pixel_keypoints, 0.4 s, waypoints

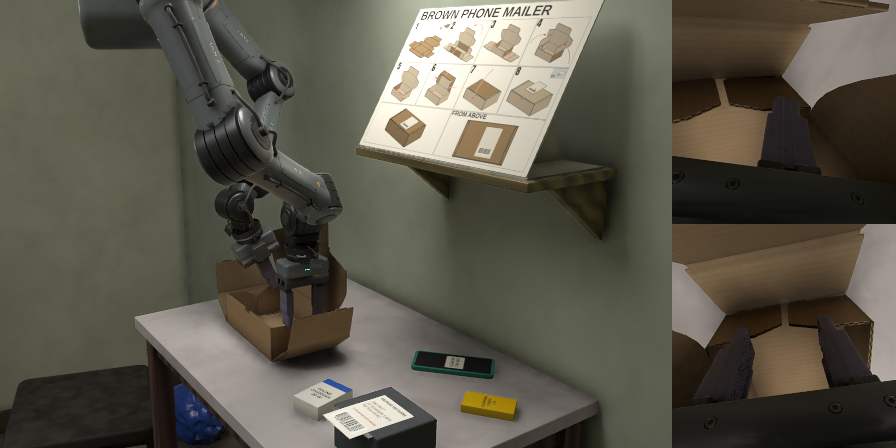R -67 187 1393, -1 97 25, -85 13 -50, 57. L -147 133 1596, 37 84 40, 82 -49 28, 0. Base. Camera 616, 0 -97 -25

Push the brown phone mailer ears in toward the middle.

R465557500484635502447648500 L413507496437569496429575496 B500500500
